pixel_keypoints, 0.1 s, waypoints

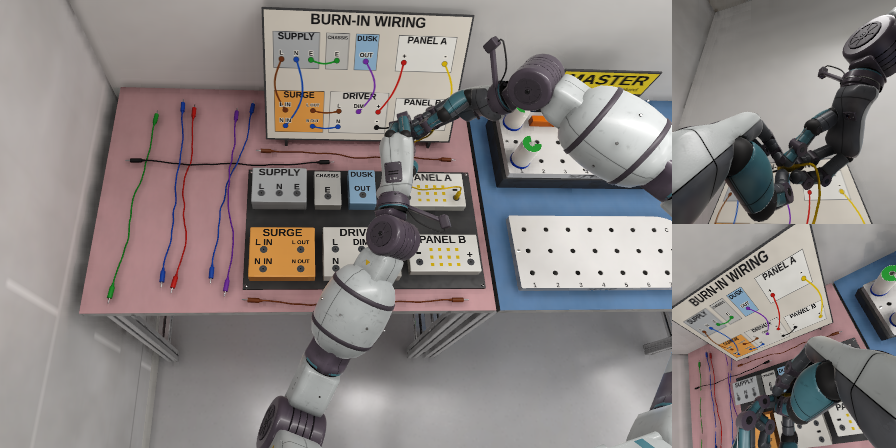R 178 -203 1085, -86 46 24, 14 -25 96, 2, tips 21 44 154, 35 64 155, 9 68 155. L 154 -202 1093, 24 -62 75, 27 78 56, 0, tips 24 -44 133, 27 -69 135, 9 -56 78. Base. Camera 1201, 7 -41 -91

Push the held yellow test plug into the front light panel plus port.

R633312499582357502582356496t501511497i498493498m499495497 L562401500571367502569350499t500501500i500500501m500500500 B500500500
